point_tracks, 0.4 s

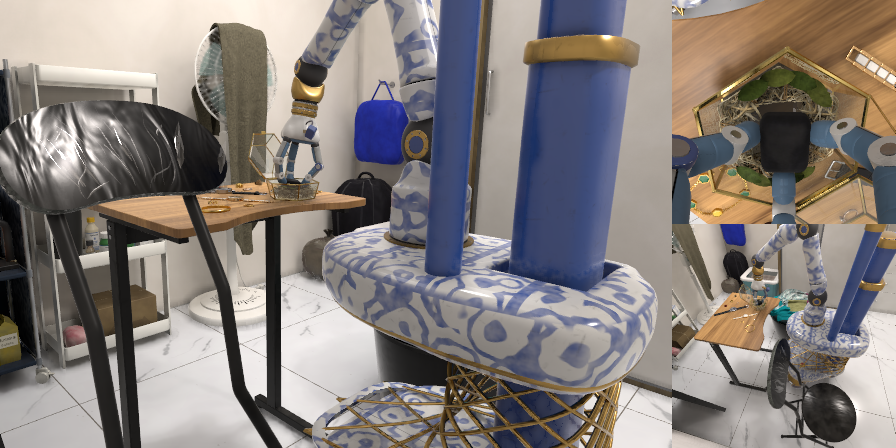R -100 -101 1159, -17 97 15, -96 -20 18, 37, tips 0 -27 146, 24 15 147, -21 12 145. Base. Camera 875, 2 -98 -21
0: (300.5, 127.8, 1.141)
1: (303.7, 181.7, 1.154)
2: (280.6, 177.2, 1.164)
3: (0.000, -0.027, 0.146)
4: (0.024, 0.015, 0.147)
5: (-0.021, 0.012, 0.145)
base: (0.000, 0.000, 0.000)

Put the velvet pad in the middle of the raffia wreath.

0: (292.1, 129.2, 1.136)
1: (299.9, 182.1, 1.155)
2: (282.6, 181.1, 1.164)
3: (0.000, -0.024, 0.146)
4: (0.022, 0.011, 0.146)
5: (-0.018, 0.010, 0.144)
